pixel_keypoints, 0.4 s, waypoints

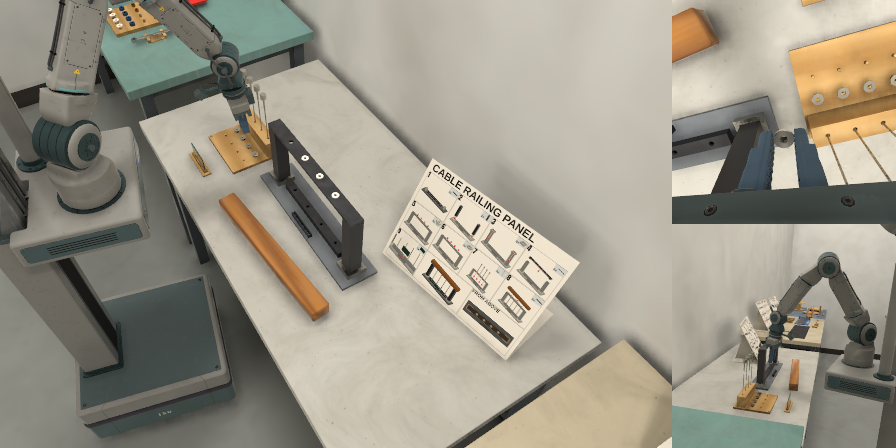R -259 -277 1560, 9 60 79, -36 -72 59, 18. Base. Camera 1220, 0 -63 -77

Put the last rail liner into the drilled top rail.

R415291435426350440423340438 B500500500
